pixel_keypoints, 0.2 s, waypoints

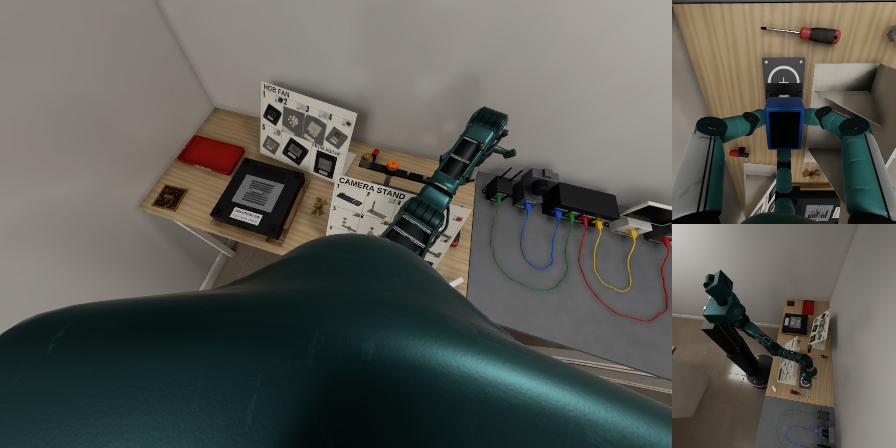R 386 -168 728, 0 41 91, -75 61 -27, 45, tips 0 -30 152, 27 16 152, -26 15 152. Base. Camera 1691, 0 -41 -91

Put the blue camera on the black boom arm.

R638382500622416497612428503t500511496i489488495m508493496 B500500500
